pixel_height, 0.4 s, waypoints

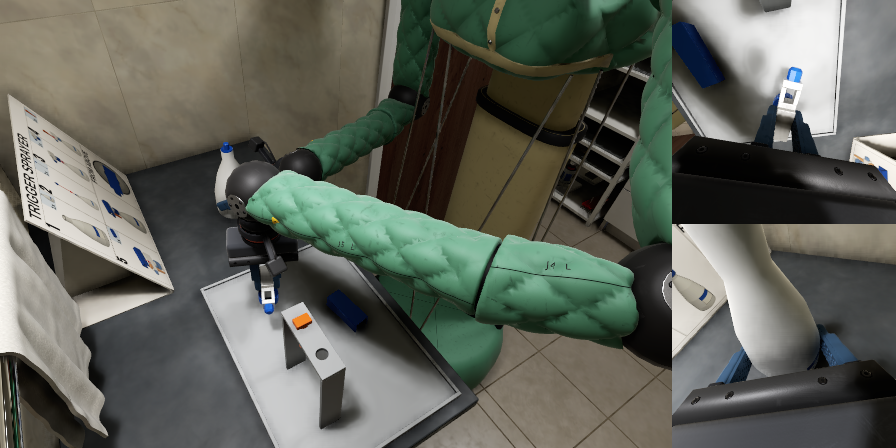R -215 649 771, -78 56 28, 34 0 94, 82. L -101 607 481, 0 100 0, -99 0 -16, 21. Camera 693, 3 69 72, 100 -4 0

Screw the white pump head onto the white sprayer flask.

R233193044500500500490 L252218176500573500479
